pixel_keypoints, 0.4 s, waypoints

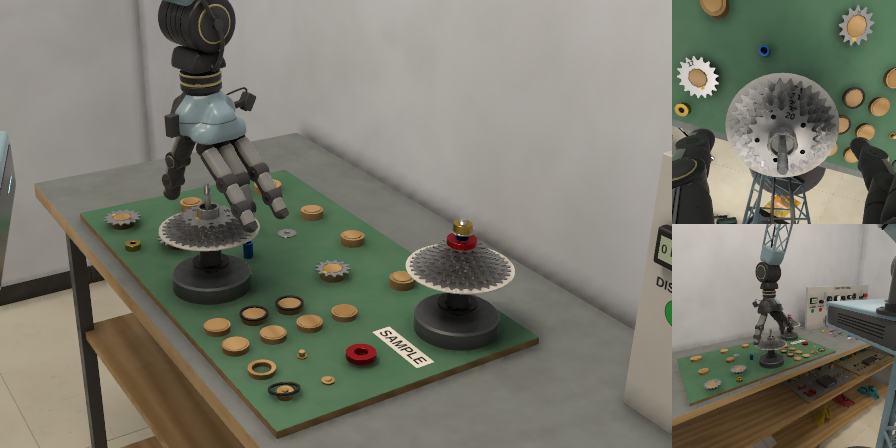R -192 -33 1455, 1 91 42, 73 28 -62, 152, tips 0 -91 177, 30 124 157, 0 87 179, -30 124 157. Camera 740, 1 -91 -42

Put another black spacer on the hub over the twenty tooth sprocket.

R376318483354414482410454486t500515499i500499500m500484499r500500500
